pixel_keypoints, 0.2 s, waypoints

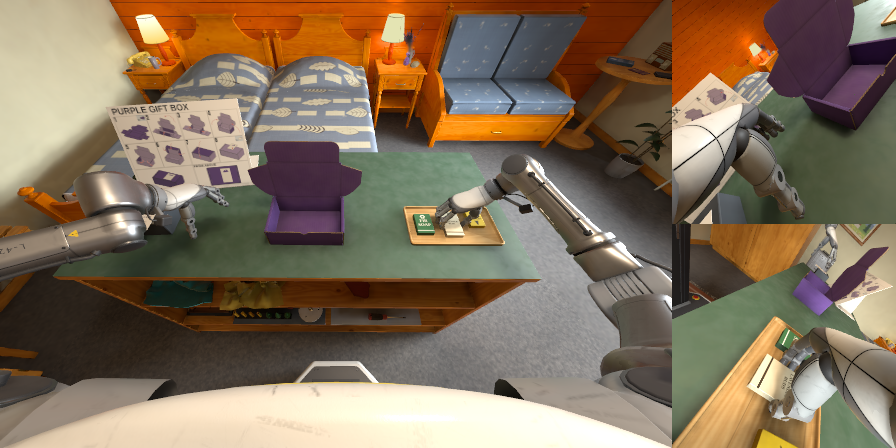R 391 1 751, 0 60 80, -100 -1 0, 53, tips 13 17 134, 25 85 135, 6 86 135, -11 86 132. L -356 -16 631, 2 56 83, -35 78 -52, 104, tips 9 10 133, 25 -113 135, 6 -112 135, -11 -113 131. Base. Head 0 52. Camera 626, 0 -60 -80

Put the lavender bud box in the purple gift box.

R639448450628488457611488456t501517497i499489499m500495499r500497500 L349446499359516500387466500t500500500i500500500m500499500r500500500 B500500500
